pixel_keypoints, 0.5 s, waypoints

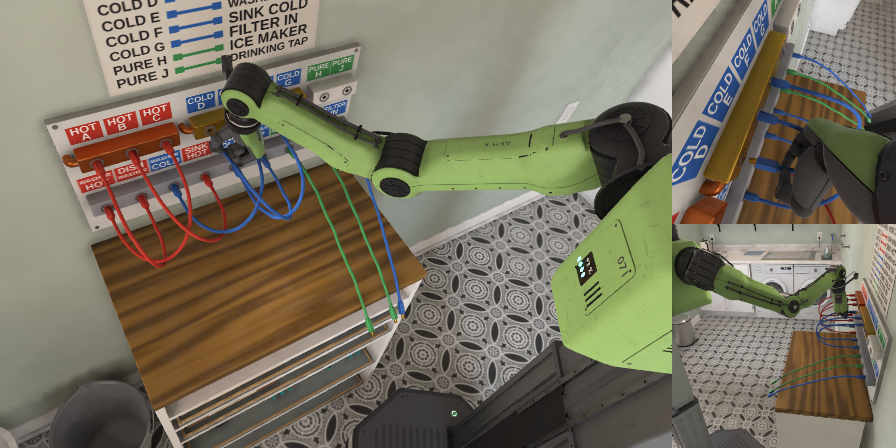R -230 -137 1012, -76 38 53, 62 16 77, 0, tips 17 37 106, 19 53 108, 6 45 63, -10 43 56. Base. Camera 1904, 13 -59 -80

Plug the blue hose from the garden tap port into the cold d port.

R425349501380390502388394502t505524483i506477481m500500500r500500500 B500500500
